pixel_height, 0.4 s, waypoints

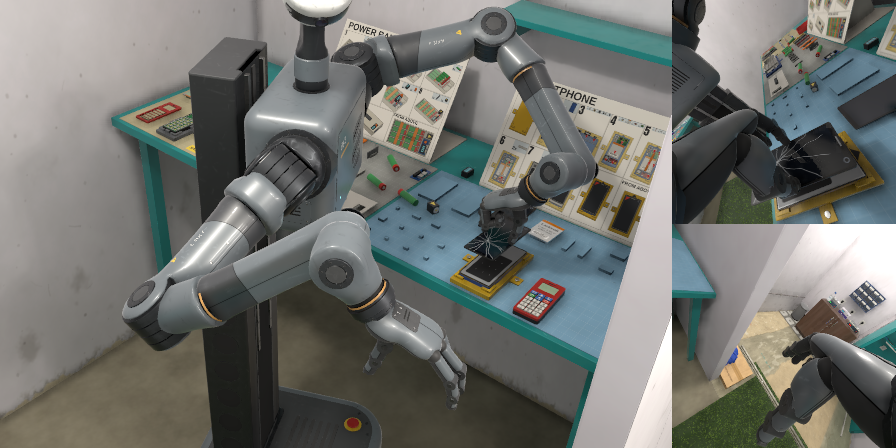R 120 772 748, 0 100 0, 97 0 -25, 96, tips 17 -13 122, 29 106 123, 6 107 125, -18 107 121. L 361 923 1312, 0 100 0, 85 0 -53, 31, tips 15 -14 124, 26 -79 125, 6 -45 63, -14 -43 56. Base. Camera 1026, 1 57 82, 100 -2 0

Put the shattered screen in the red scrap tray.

R411374254500500500500t500500500 L497232104500500500485t504475495i498525494m500500500r500500500 B497500504
